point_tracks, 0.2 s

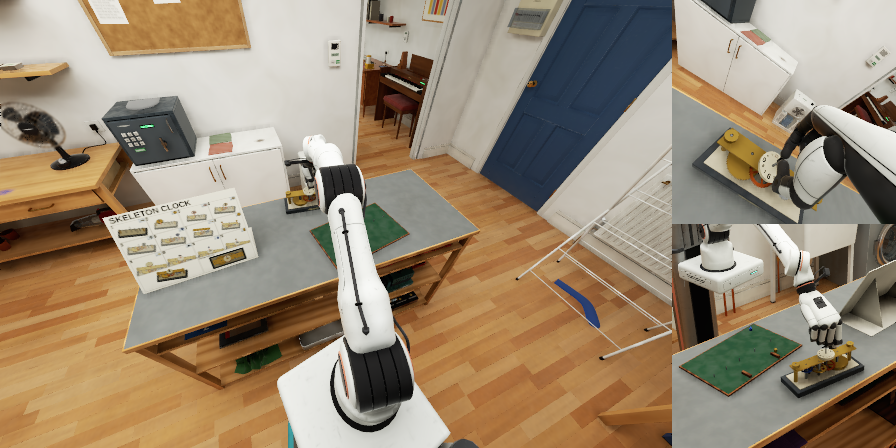R -133 -194 1109, 1 70 72, -28 -69 67, 0, tips 24 52 155, 26 78 157, 9 64 89, -14 60 79, -31 60 72. Camera 783, 0 -70 -72
0: (305.8, 162.2, 1.023)
1: (308.6, 185.0, 1.102)
2: (307.8, 182.7, 1.116)
3: (0.024, 0.052, 0.155)
4: (0.026, 0.078, 0.157)
5: (0.009, 0.064, 0.089)
6: (-0.014, 0.060, 0.079)
7: (-0.031, 0.060, 0.072)

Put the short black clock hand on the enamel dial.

0: (305.8, 162.3, 1.023)
1: (308.6, 185.1, 1.102)
2: (307.9, 182.8, 1.116)
3: (0.025, 0.059, 0.152)
4: (0.027, 0.071, 0.153)
6: (-0.015, 0.060, 0.080)
